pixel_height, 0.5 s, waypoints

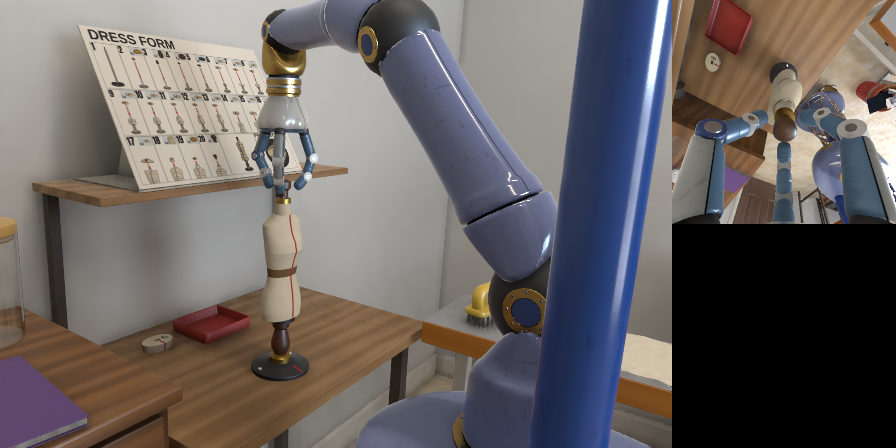R -89 138 963, 1 100 0, 84 0 -55, 43, tips 0 -29 146, 25 14 146, -25 15 146. Base. Camera 492, 1 21 98, 100 -4 0

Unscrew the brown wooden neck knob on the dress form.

R282181354500497500489t500505500i497499500m503498500 B500500500
